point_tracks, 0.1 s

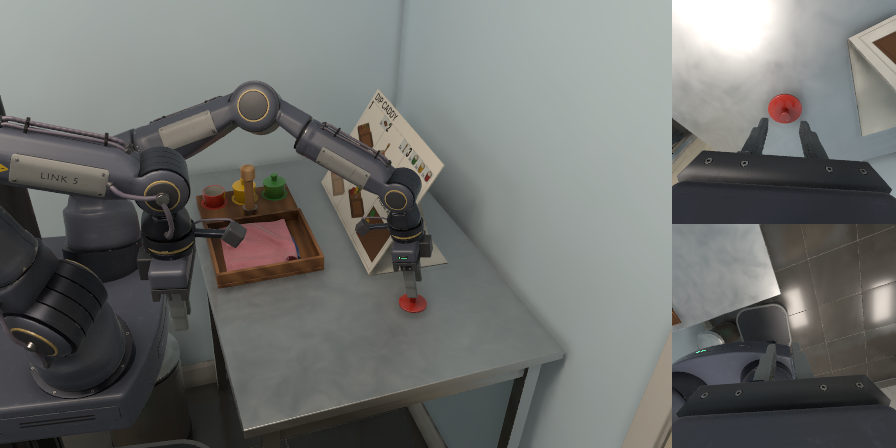R -222 130 922, -2 83 56, 9 56 -82, 22. L 161 122 1322, 18 84 51, 26 -54 80, 44. Base. Camera 900, 2 -83 -56
0: (170.5, 246.4, 0.854)
1: (182.5, 303.7, 0.939)
2: (179.3, 323.5, 0.904)
10: (406.1, 233.9, 1.261)
11: (415.5, 272.8, 1.348)
12: (410.3, 292.0, 1.297)
base: (0.000, 0.000, 0.000)

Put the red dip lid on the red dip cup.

0: (170.6, 246.5, 0.854)
1: (182.6, 303.8, 0.939)
2: (179.4, 323.6, 0.904)
10: (406.0, 235.6, 1.263)
11: (415.3, 274.3, 1.350)
12: (410.2, 293.5, 1.298)
